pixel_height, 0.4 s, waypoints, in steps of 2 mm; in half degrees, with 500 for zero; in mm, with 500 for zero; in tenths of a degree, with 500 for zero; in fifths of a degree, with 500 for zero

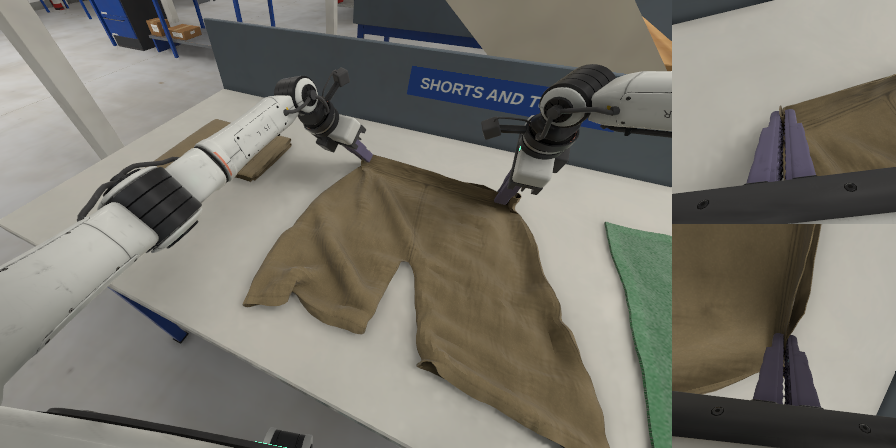R 363 406 437, 17 95 27, 39 -32 86, 3. L 74 406 588, 56 74 37, 70 -19 -69, 4. Base. Head 9 49. Camera 1246, 0 75 66, 100 0 0

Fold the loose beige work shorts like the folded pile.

R500198411498501500499 L365157411497496503496 B500500500
